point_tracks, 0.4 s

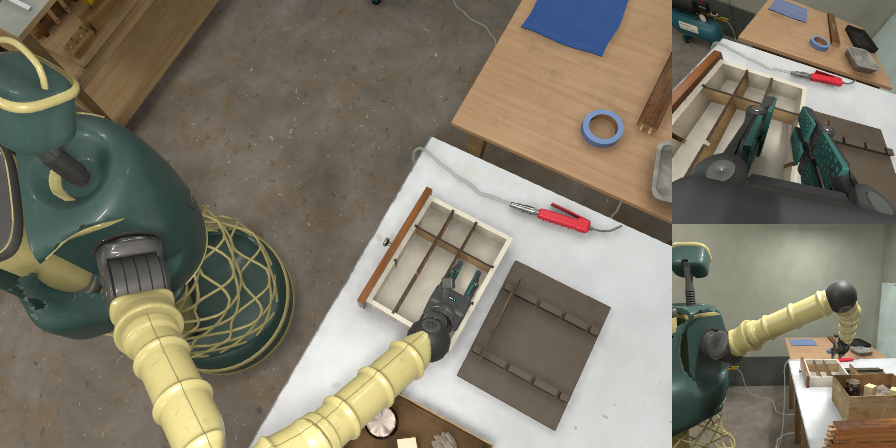R 294 124 1318, 47 -47 75, 85 46 -26, 32. Base. Camera 2260, -11 -33 -94
0: (445.8, 307.2, 1.229)
1: (452.8, 271.6, 1.325)
2: (473.4, 282.6, 1.312)
base: (0.000, 0.000, 0.000)

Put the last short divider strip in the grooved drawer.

0: (484.3, 337.0, 1.199)
1: (487.8, 299.1, 1.297)
2: (509.2, 310.5, 1.284)
